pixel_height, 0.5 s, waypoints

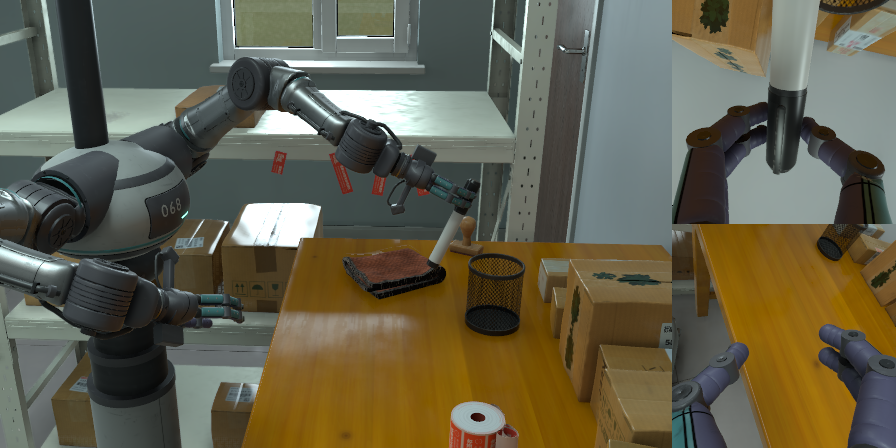R -140 426 774, 59 51 63, 80 -48 -36, 40, tips 0 -26 96, 8 25 97, -8 25 97. L 190 360 1017, 90 43 -10, 5 11 99, 13, tips 0 13 96, 8 -12 97, -8 -12 97. Camera 589, 0 37 93, 100 0 0

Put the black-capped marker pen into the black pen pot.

R220317162500500500499t500500500i500500500m500500500 L506182240509515477487t500480489i500516493m500516493
